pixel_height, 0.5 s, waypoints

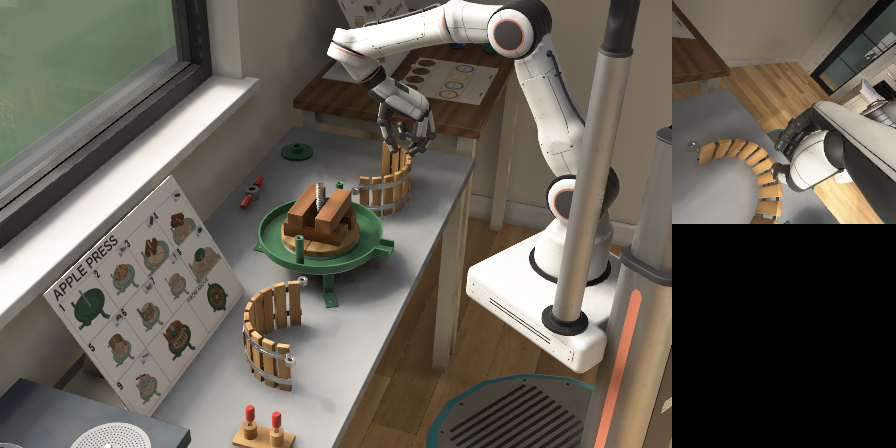R 160 982 1801, -1 100 0, 100 1 -2, 22, tips 22 45 176, 33 88 178, 9 88 177, -14 57 94, -30 56 85. Base. Camera 1148, 0 56 83, 100 0 0

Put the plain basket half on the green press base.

R406154136499538499501t500500500i500500500m500499500r500500499l501500500 B500500500
